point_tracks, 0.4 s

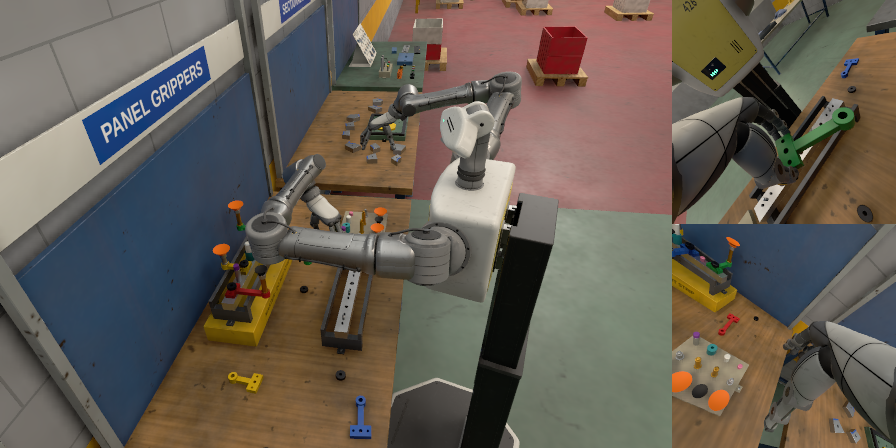R 173 -313 1793, 5 81 58, -97 -10 22, 104, tips 9 -10 133, 25 112 135, 7 113 135, -11 113 131. L -30 53 1435, 6 81 58, -81 -30 50, 50, tips 13 -18 134, 27 -83 136, 7 -84 135, -11 -47 60. Base. Camera 1134, -5 -81 -58
0: (377.8, 117.9, 1.723)
1: (392.9, 146.8, 1.779)
2: (362.6, 145.1, 1.806)
3: (0.009, -0.010, 0.133)
4: (0.025, 0.112, 0.135)
5: (0.007, 0.113, 0.135)
6: (-0.011, 0.113, 0.131)
10: (323.3, 208.8, 1.365)
11: (317.4, 236.0, 1.452)
12: (334.6, 242.9, 1.417)
13: (0.013, -0.018, 0.134)
14: (0.027, -0.083, 0.136)
15: (0.007, -0.084, 0.135)
16: (-0.011, -0.047, 0.060)
base: (0.000, 0.000, 0.000)

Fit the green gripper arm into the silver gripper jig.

0: (377.8, 117.8, 1.723)
1: (392.9, 146.7, 1.779)
2: (362.7, 145.0, 1.806)
10: (340.1, 201.5, 1.427)
11: (338.7, 226.9, 1.518)
12: (344.9, 235.7, 1.476)
13: (0.016, -0.054, 0.124)
14: (0.024, -0.065, 0.132)
15: (0.006, -0.065, 0.130)
